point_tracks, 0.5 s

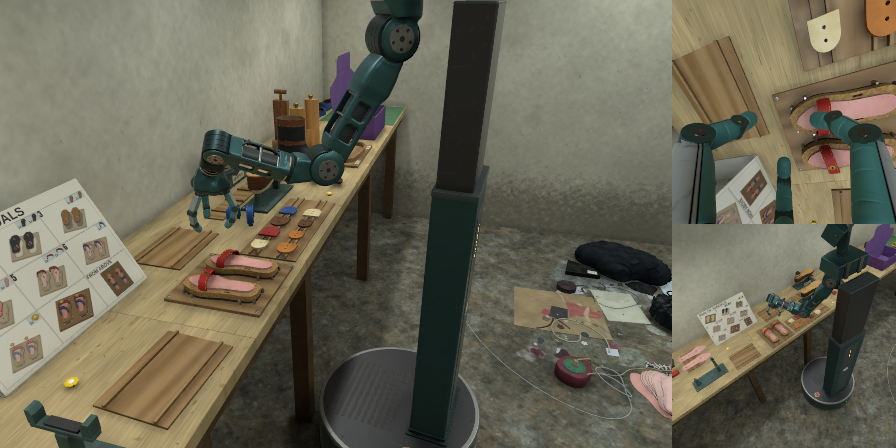R -331 -8 1246, -11 87 47, 46 47 -76, 71, tips 0 -44 153, 37 22 153, -38 22 153. Base. Camera 1465, 0 -90 -44
0: (209.4, 178.3, 1.189)
1: (205.9, 212.2, 1.280)
2: (214.8, 227.9, 1.212)
3: (0.000, -0.044, 0.153)
4: (0.037, 0.022, 0.153)
5: (-0.038, 0.022, 0.153)
base: (0.000, 0.000, 0.000)

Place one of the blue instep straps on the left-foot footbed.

0: (219.0, 163.5, 1.282)
1: (223.0, 194.7, 1.382)
2: (210.4, 209.0, 1.302)
3: (0.000, -0.045, 0.153)
4: (0.039, 0.022, 0.153)
5: (-0.039, 0.023, 0.153)
